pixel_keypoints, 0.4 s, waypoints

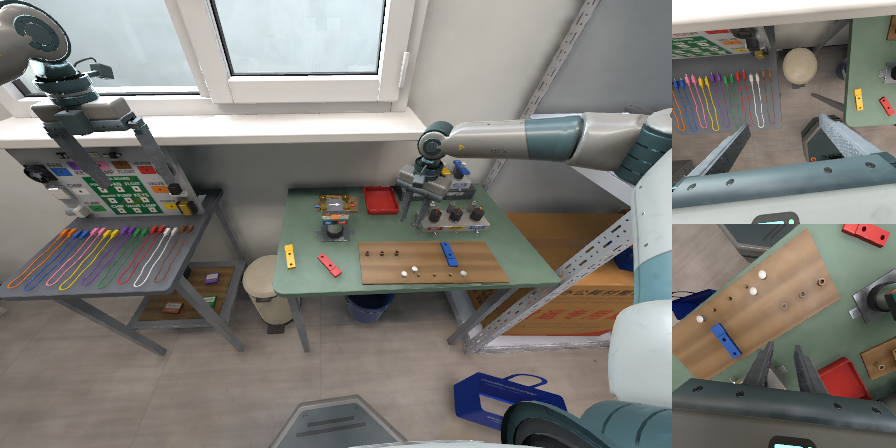R 234 -11 703, 0 71 71, -77 -45 45, 38. L -460 -102 516, 0 71 71, 99 -8 9, 128. Base. Camera 585, 0 -71 -71

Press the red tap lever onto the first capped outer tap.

R542466482547513499528510469 L262354500335429500266436500 B500500500
